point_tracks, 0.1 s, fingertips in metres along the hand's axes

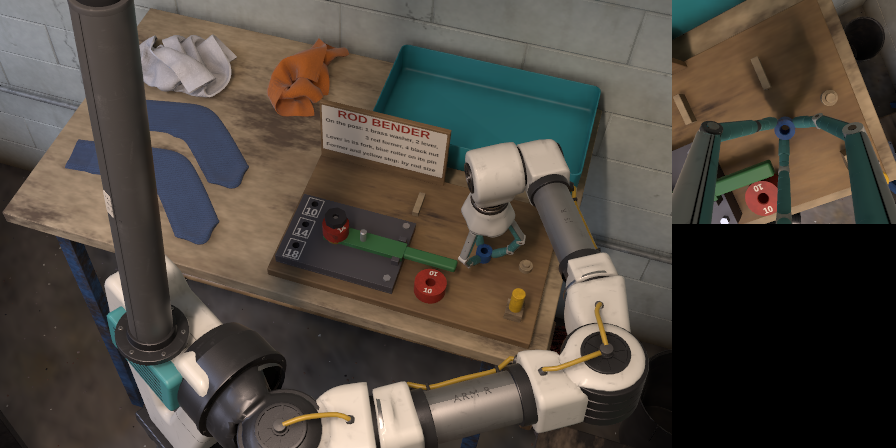R 261 47 1554, 11 42 90, 30 85 -43, 22, tips 0 -16 199, 15 10 199, -15 9 199. Camera 1330, -1 -60 -80
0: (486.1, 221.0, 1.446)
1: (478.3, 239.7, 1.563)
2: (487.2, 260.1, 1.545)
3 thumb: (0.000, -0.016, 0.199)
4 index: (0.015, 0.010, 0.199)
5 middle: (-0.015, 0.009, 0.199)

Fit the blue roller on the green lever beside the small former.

0: (466.7, 203.0, 1.419)
1: (461.5, 227.6, 1.532)
2: (467.3, 240.9, 1.520)
3 thumb: (0.000, -0.001, 0.194)
4 index: (-0.004, -0.003, 0.191)
5 middle: (0.005, -0.002, 0.191)
